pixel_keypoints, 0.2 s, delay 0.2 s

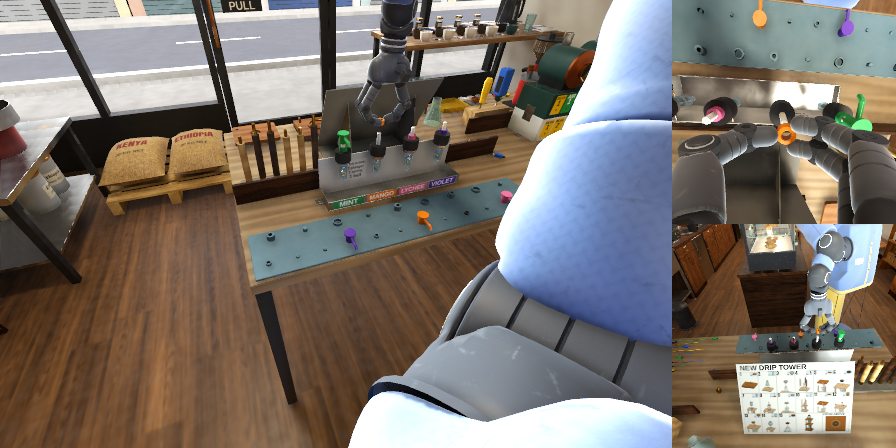R 125 -281 840, -6 77 64, -94 17 -30, 11, tips 0 -18 158, 15 17 160, -15 15 160. Base. Camera 1373, 0 -75 -66

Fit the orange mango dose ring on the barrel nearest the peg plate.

R550294521545361517539361521t500503499i500495498m500497499 B500500500
